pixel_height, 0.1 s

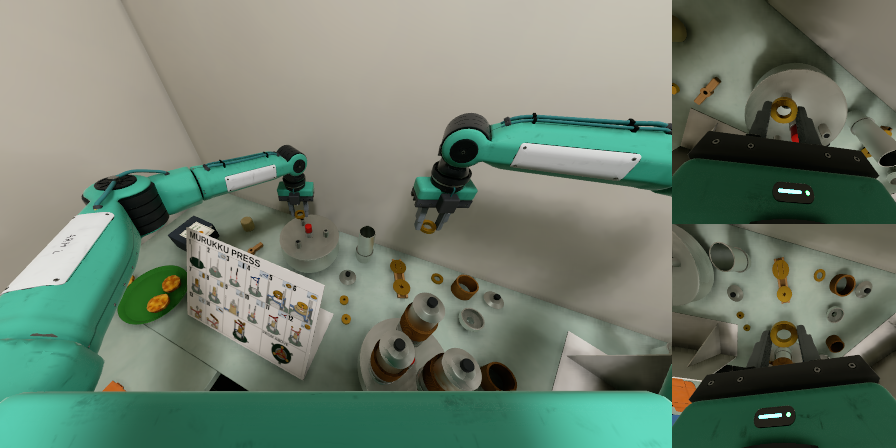R 220 393 363, 0 100 -1, 100 0 -2, 38. L -129 555 569, 0 100 0, 100 0 -2, 36. Base. Head 0 47. Camera 719, 0 73 68, 100 0 0

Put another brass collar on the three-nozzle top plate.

R427223326500500500490 L300212162500500500490 B500500500
